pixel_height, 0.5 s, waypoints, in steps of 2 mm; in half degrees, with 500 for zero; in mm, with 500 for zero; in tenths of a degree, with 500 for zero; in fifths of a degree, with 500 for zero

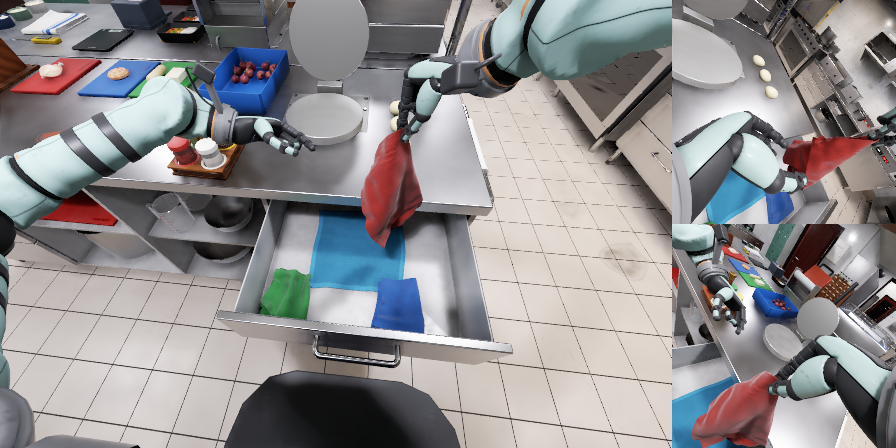R 91 222 313, -20 98 2, -33 -9 94, 0, tips 12 32 106, 14 43 105, 5 38 53. L -63 286 356, 81 17 -55, -44 -45 -78, 25, tips 13 -13 104, 12 -65 106, 6 -37 63. Base. Head 6 46. Camera 1326, -1 82 57, 100 2 0

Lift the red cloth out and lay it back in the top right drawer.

R403129553500468500500t501515495i502488496m500500500 L301148520500500500501t500500500i500500500m500500500 B500500500 E501500
